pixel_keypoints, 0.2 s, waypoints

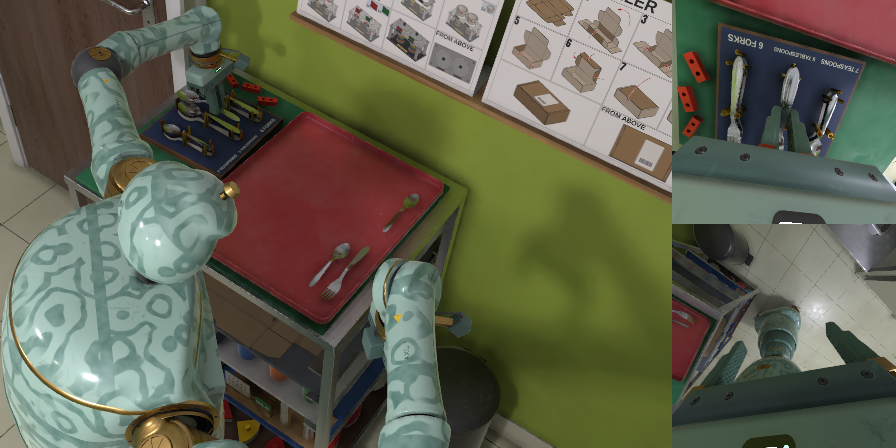R 78 222 1240, -7 65 75, 26 74 -62, 110. L -268 -266 1894, 6 71 70, -54 62 -57, 11. Base. Camera 2225, 7 -65 -75

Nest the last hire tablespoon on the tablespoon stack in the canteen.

R561654500 L372264505378335506385326504 B500500500
